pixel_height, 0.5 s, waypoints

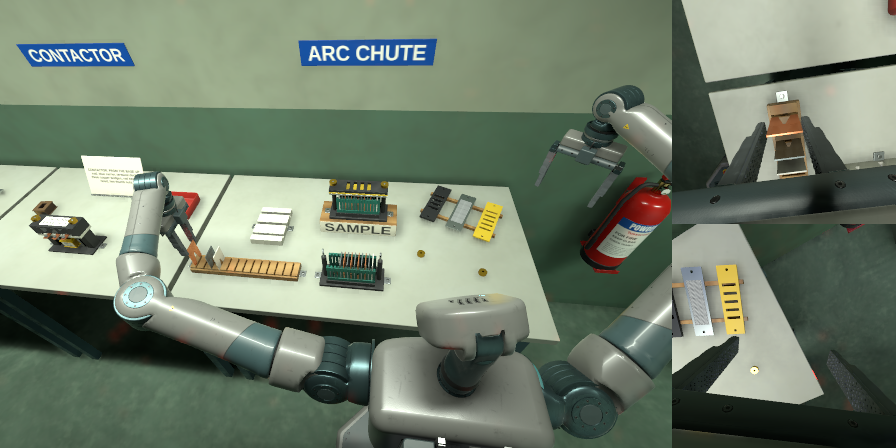R 611 646 696, 0 100 0, 73 0 -68, 128. L -535 810 685, 0 100 0, 13 0 99, 50. Base. Camera 923, -4 73 68, 100 6 0

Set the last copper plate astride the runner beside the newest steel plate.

R564190278499499500500 L200231186500500500490 B500501500
